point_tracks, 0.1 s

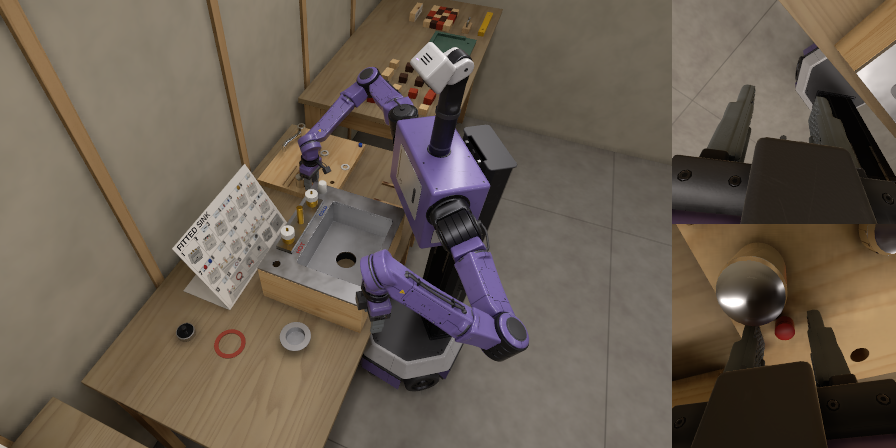R -99 -163 1822, 0 65 76, 51 -65 56, 41. L 94 237 1112, 0 65 76, -20 -74 64, 51. Base. Camera 1323, 0 -65 -76
0: (309.6, 161.5, 1.731)
1: (306.9, 188.0, 1.805)
2: (314.9, 179.1, 1.839)
10: (375.5, 291.3, 1.021)
11: (368.6, 304.7, 1.134)
12: (375.7, 329.4, 1.089)
base: (0.000, 0.000, 0.000)

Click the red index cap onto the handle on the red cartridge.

0: (309.7, 161.9, 1.733)
1: (307.0, 188.4, 1.806)
2: (314.9, 179.6, 1.841)
10: (375.7, 291.3, 1.021)
11: (368.8, 304.7, 1.134)
12: (375.9, 329.5, 1.089)
